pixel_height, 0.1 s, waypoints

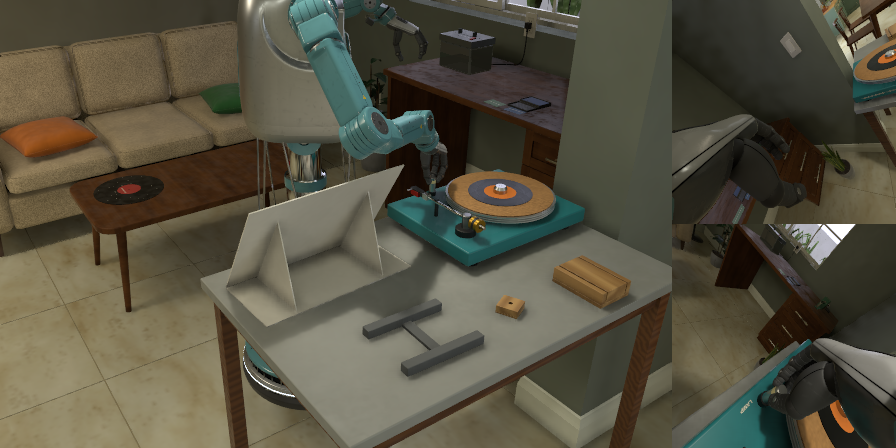R 261 795 1748, 0 100 0, 67 0 75, 9, tips 16 34 124, 21 58 126, 4 59 125. L 243 584 2271, 17 98 -3, -96 17 20, 48, tips 15 -15 124, 21 -79 125, 4 -78 125. Base. Camera 904, -1 47 88, 100 1 0

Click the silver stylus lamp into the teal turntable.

R431177111500500499502t500499500i500502500m500502500 L409055320500500500499t500500500i500499500m500499500 B500500500
